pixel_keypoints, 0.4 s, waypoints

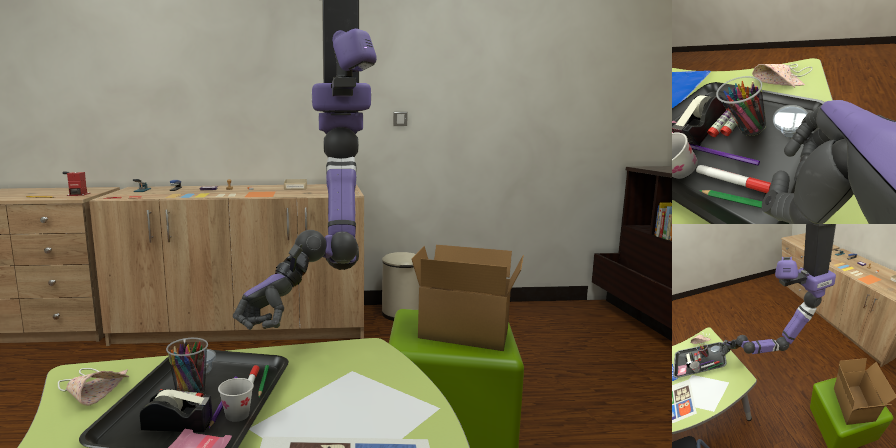R -168 231 1089, 3 86 -51, -99 9 10, 5, tips 17 30 104, 18 65 105, 6 36 87, -9 31 78, -19 32 71. Base. Camera 1187, -1 -98 -20

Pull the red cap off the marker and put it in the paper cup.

R424597504426673505418674504t500499500i500500501m500500500r500500499l501500500 B500500500
